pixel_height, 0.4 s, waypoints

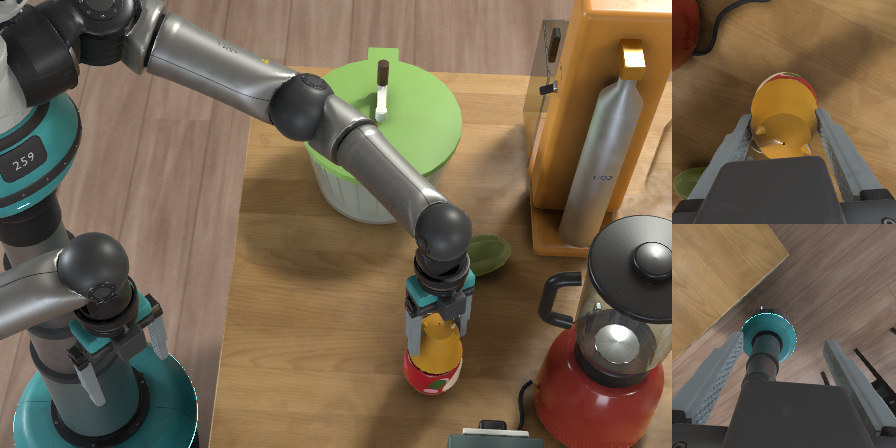R -240 1136 588, 0 100 0, -74 0 -67, 80. L 143 1295 725, 4 100 -7, -90 1 -43, 60. Camera 1418, 0 82 58, 100 0 0

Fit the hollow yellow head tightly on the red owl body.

R128371282 L436338116500501500498
